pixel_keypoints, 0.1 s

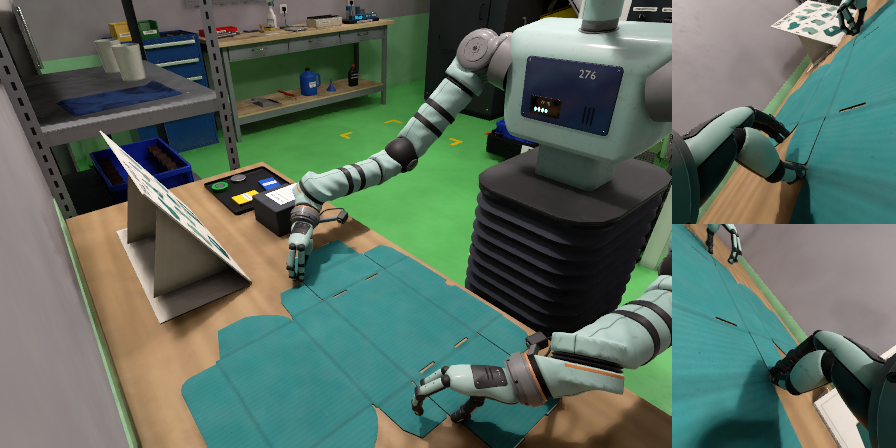R -78 110 872, -7 99 11, -24 9 -97, 0, tips 11 34 103, 18 40 105, 3 41 104. L 145 261 584, -38 78 50, 92 36 14, 44, tips 12 -11 104, 18 -68 105, 4 -68 105. Base. Camera 1355, -4 -85 -52

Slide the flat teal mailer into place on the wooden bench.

R474482527474563528472566528t500502499i500501500m500500499 L656673542630760540588734548t503506500m500500500 B500500500
